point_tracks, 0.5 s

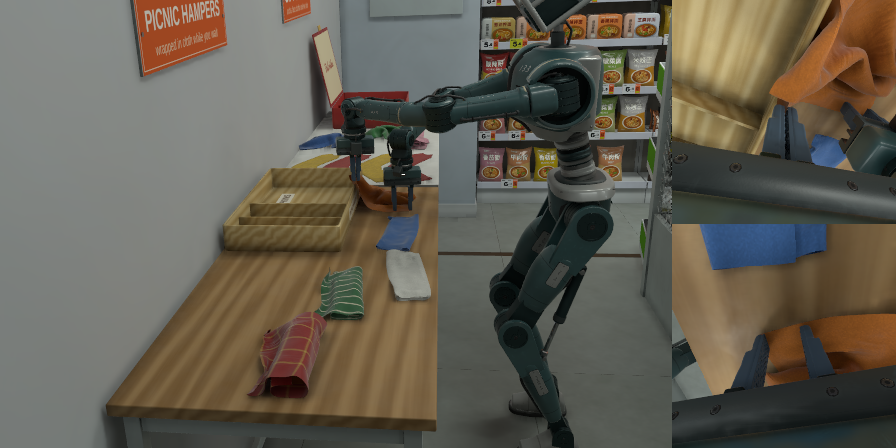R 204 -54 2185, 5 94 33, -100 4 1, 36. L 60 -144 2160, 4 94 33, 100 -6 6, 2. Base. Camera 706, -4 -94 -34
0: (400.9, 167.3, 2.146)
1: (410.5, 204.9, 2.185)
2: (392.4, 205.7, 2.186)
10: (353.8, 136.5, 2.120)
11: (358.4, 175.3, 2.160)
12: (351.2, 175.7, 2.159)
base: (0.000, 0.000, 0.000)

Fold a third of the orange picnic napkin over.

0: (401.0, 168.3, 2.147)
1: (408.8, 205.9, 2.186)
2: (394.4, 206.5, 2.187)
10: (353.6, 136.7, 2.121)
11: (358.0, 175.5, 2.160)
12: (351.4, 175.9, 2.159)
